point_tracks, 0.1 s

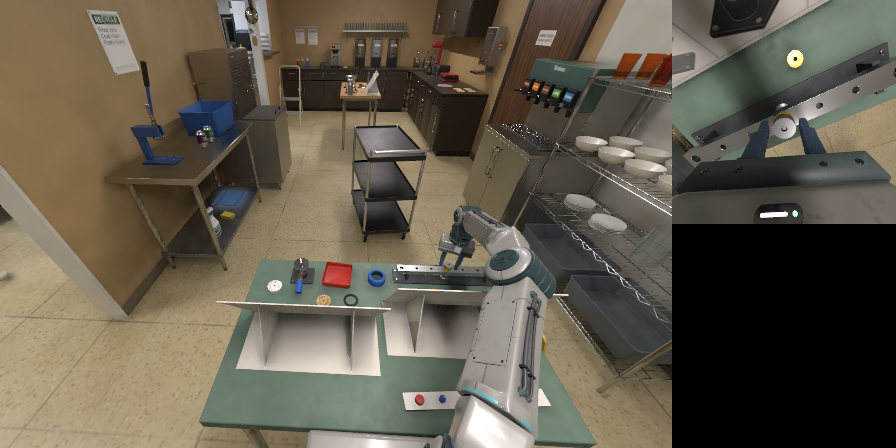R 428 153 980, -1 79 61, -92 -25 30, 42. Base. Camera 795, 0 -80 -61
0: (457.4, 239.6, 0.907)
1: (456.6, 265.8, 0.971)
2: (439.3, 261.0, 0.990)
base: (0.000, 0.000, 0.000)

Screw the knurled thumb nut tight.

0: (457.4, 239.7, 0.907)
1: (456.6, 265.8, 0.971)
2: (439.3, 261.1, 0.990)
